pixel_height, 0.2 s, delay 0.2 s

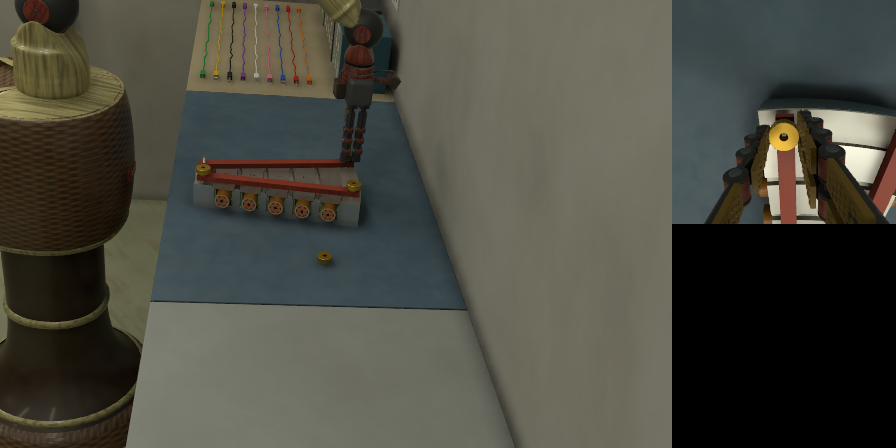R 109 834 1712, -1 100 2, 21 2 -98, 27. Base. Camera 935, 5 51 86, 100 -10 0

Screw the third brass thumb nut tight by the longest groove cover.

R348150098500501500515 B500500500
